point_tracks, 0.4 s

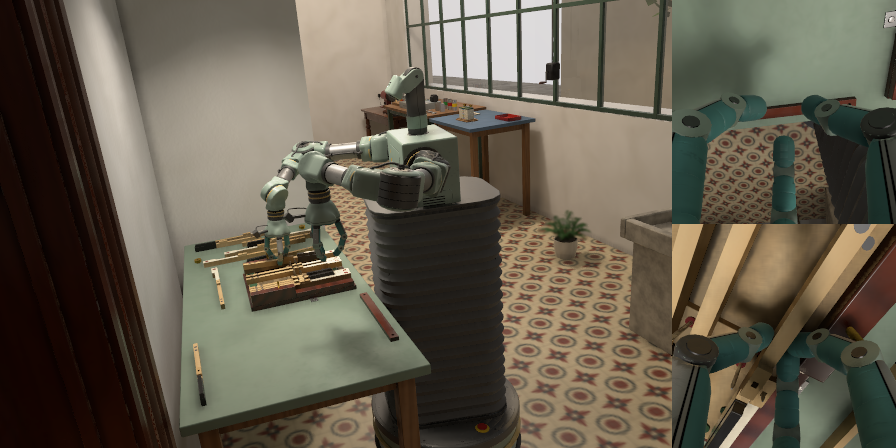R -201 126 1971, 4 97 25, -25 -23 94, 8, tips 0 -17 147, 6 7 143, -6 7 143. L -25 78 1528, 12 94 31, -58 -19 79, 31, tips 0 24 147, 20 -12 147, -21 -12 147. Base. Camera 771, -12 -94 -31
0: (275.8, 225.9, 1.941)
1: (278.8, 259.9, 1.958)
2: (277.5, 257.5, 1.984)
3: (0.000, -0.017, 0.147)
4: (0.006, 0.007, 0.143)
5: (-0.006, 0.007, 0.143)
10: (320.4, 210.0, 1.490)
11: (320.6, 249.5, 1.549)
12: (331.3, 253.8, 1.508)
13: (0.000, 0.024, 0.147)
14: (0.020, -0.012, 0.147)
15: (-0.021, -0.012, 0.147)
base: (0.000, 0.000, 0.000)

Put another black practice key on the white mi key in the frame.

0: (275.8, 226.0, 1.942)
1: (279.0, 260.3, 1.954)
2: (277.4, 257.3, 1.989)
3: (0.000, -0.021, 0.146)
4: (0.009, 0.009, 0.143)
5: (-0.011, 0.010, 0.144)
10: (320.3, 210.1, 1.491)
11: (320.6, 249.5, 1.549)
12: (331.3, 253.8, 1.508)
15: (-0.020, -0.012, 0.147)
base: (0.000, 0.000, 0.001)
